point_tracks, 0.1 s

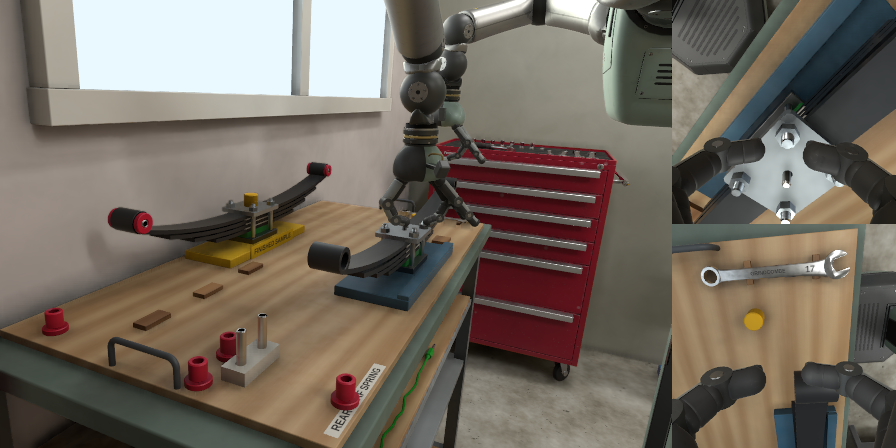R 273 -166 1264, -4 96 26, 91 14 -39, 23, tips 0 -21 128, 23 98 133, 0 20 131, -23 102 129. L 145 4 885, 0 97 26, -98 5 -19, 25, tips 0 22 129, 23 -101 130, 0 -20 131, -23 -102 129. Base. Camera 343, 5 -96 -26
0: (445.6, 111.0, 1.233)
1: (432.7, 157.9, 1.273)
2: (449.4, 159.4, 1.256)
3: (0.000, -0.021, 0.128)
4: (0.023, 0.098, 0.133)
5: (0.000, 0.020, 0.131)
6: (-0.023, 0.102, 0.129)
10: (418.6, 158.6, 0.853)
11: (403.5, 225.7, 0.880)
12: (427.1, 224.5, 0.889)
13: (0.000, 0.022, 0.129)
14: (0.023, -0.101, 0.130)
15: (0.000, -0.020, 0.131)
16: (-0.023, -0.102, 0.129)
base: (0.000, 0.000, 0.000)

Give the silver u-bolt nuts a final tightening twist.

3: (0.000, -0.022, 0.129)
4: (0.023, 0.102, 0.129)
6: (-0.023, 0.102, 0.130)
10: (418.1, 160.5, 0.857)
11: (402.3, 226.5, 0.889)
12: (427.6, 227.3, 0.884)
14: (0.023, -0.103, 0.129)
15: (0.000, -0.021, 0.131)
16: (-0.023, -0.102, 0.130)
